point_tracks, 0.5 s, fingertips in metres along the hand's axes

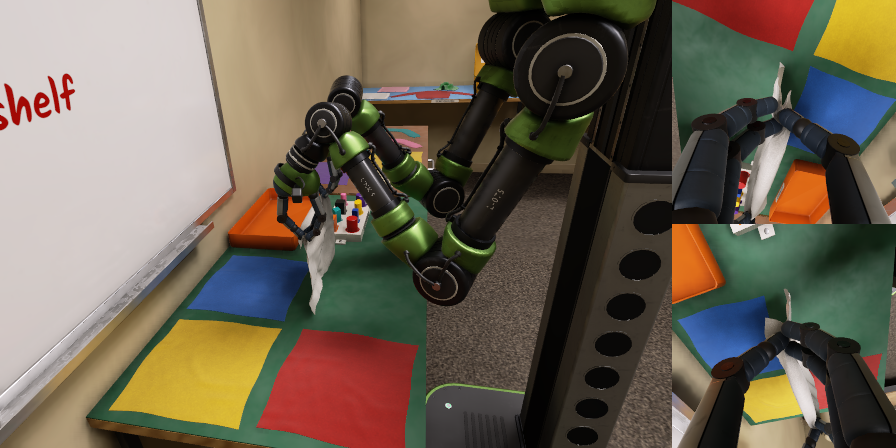R -31 -86 1012, 6 89 46, 91 14 -38, 0, tips 0 -4 146, 12 6 147, -12 8 148. L -70 17 846, 6 89 45, -100 5 3, 0, tips 0 4 145, 12 -14 145, -12 -8 147. Base. Camera 614, -6 -89 -46
0: (318.9, 141.1, 0.957)
1: (319.1, 187.9, 1.016)
2: (326.4, 188.8, 1.008)
3 thumb: (0.000, -0.004, 0.146)
4 index: (0.012, 0.006, 0.147)
5 middle: (-0.012, 0.008, 0.148)
10: (295.4, 177.1, 0.792)
11: (296.6, 231.6, 0.847)
12: (306.1, 231.1, 0.846)
13 thumb: (0.000, 0.004, 0.145)
14 index: (0.012, -0.014, 0.145)
15 middle: (-0.012, -0.008, 0.147)
base: (0.000, 0.000, 0.000)

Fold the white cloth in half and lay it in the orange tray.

0: (330.3, 150.0, 0.963)
1: (329.4, 196.2, 1.021)
2: (336.7, 197.1, 1.013)
3 thumb: (0.000, 0.005, 0.142)
4 index: (0.012, 0.000, 0.145)
5 middle: (-0.012, -0.001, 0.144)
10: (308.7, 186.3, 0.795)
11: (308.8, 240.0, 0.849)
12: (318.6, 239.5, 0.849)
13 thumb: (0.000, -0.002, 0.142)
14 index: (0.012, -0.013, 0.145)
15 middle: (-0.012, -0.001, 0.144)
